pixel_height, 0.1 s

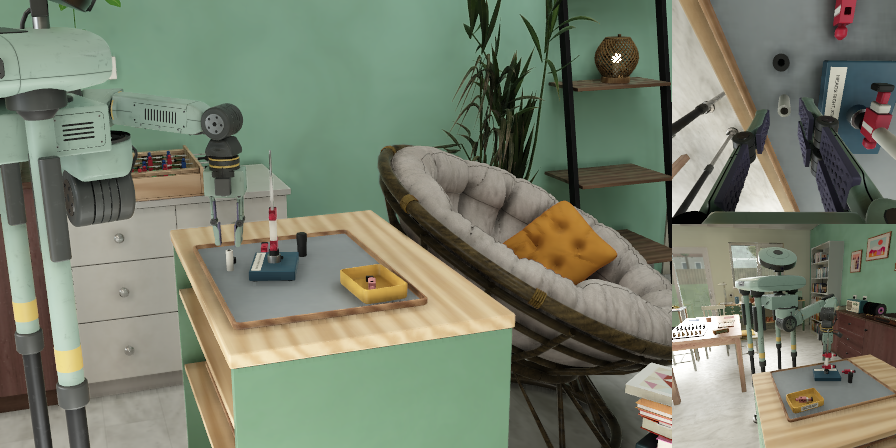R -240 532 1802, 0 100 0, 100 0 -1, 30. Base. Camera 615, -1 27 96, 100 2 0

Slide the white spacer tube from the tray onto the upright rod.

R228242067 B500500500
